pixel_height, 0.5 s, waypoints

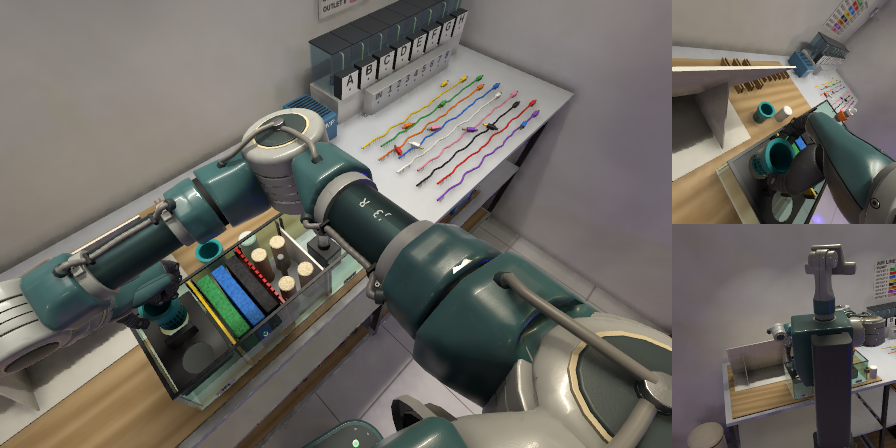R -292 514 209, 0 100 0, 31 0 95, 52, tips 15 13 125, 24 79 125, 6 80 125, -10 44 56, -22 42 51. Base. Head -28 54. Camera 710, 0 81 58, 100 0 0

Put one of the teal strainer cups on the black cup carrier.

R157307182499504500485t501512499i499494499m500494498r500500500l500500500 B500500500
